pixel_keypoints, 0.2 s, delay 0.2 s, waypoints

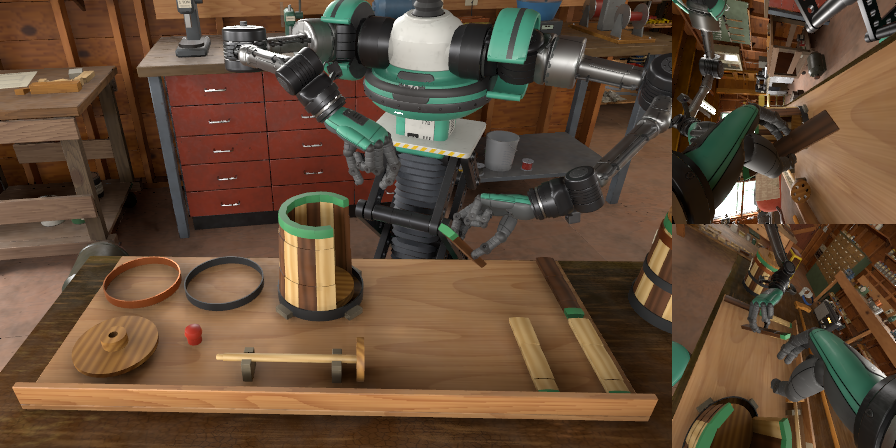R 64 -82 905, 11 86 50, 92 10 -38, 32, tips 15 23 125, 23 71 126, 6 71 126, -10 40 67, -21 39 59. L 250 40 959, -63 78 8, 59 54 -60, 29, tips 15 -25 124, 24 -68 125, 6 -69 125, -10 -43 55, -22 -42 50. Base. Camera 1440, -1 -86 -52

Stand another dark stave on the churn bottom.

R535334520542429516570411532t500500500i499501500m500500500r500500500l499500500 L646447548598503544591490541t502477493i498512497m500511496r500500500l500500500 B500500500
